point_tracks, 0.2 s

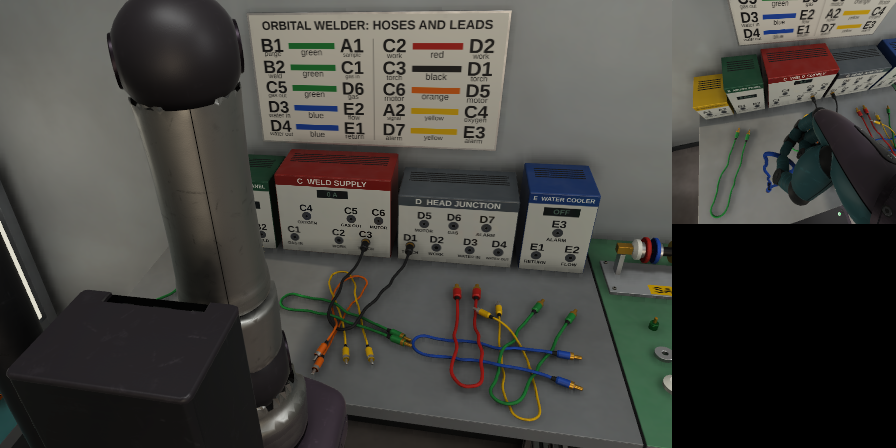R -234 -108 956, -42 69 58, 71 -15 69, 0, tips 18 37 107, 19 52 109, 6 45 63, -10 43 56, -22 42 50. Base. Camera 761, -5 -85 -53
0: (222.2, 105.7, 0.886)
1: (196.4, 162.0, 0.949)
2: (206.4, 161.2, 0.963)
3: (0.018, 0.037, 0.107)
4: (0.019, 0.052, 0.109)
5: (0.006, 0.045, 0.063)
6: (-0.010, 0.043, 0.056)
7: (-0.022, 0.042, 0.050)
base: (0.000, 0.000, 0.000)

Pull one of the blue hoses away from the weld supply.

0: (222.2, 105.4, 0.886)
1: (196.4, 161.9, 0.949)
2: (206.3, 161.0, 0.963)
3: (0.018, 0.044, 0.103)
4: (0.020, 0.045, 0.105)
5: (0.006, 0.045, 0.062)
6: (-0.010, 0.043, 0.055)
